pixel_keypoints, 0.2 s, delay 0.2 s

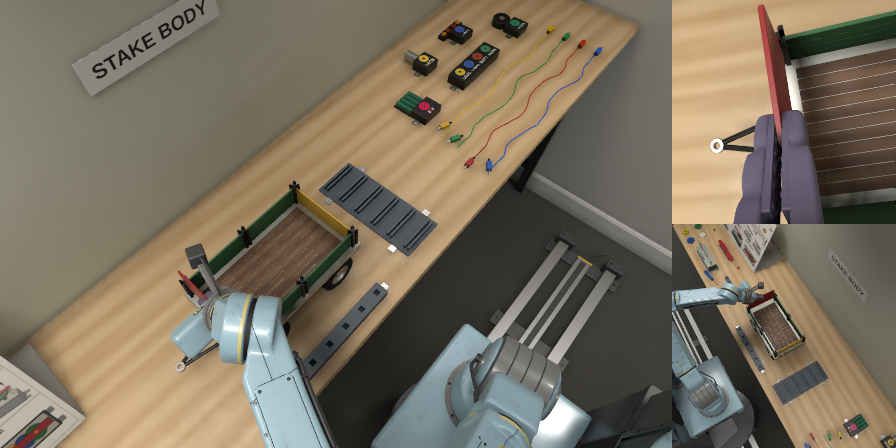R -202 121 745, -51 -5 86, 68 -64 37, 2. Base. Camera 1740, -2 -51 -86

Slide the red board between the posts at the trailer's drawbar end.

R401646537369631530384610535 B500500500
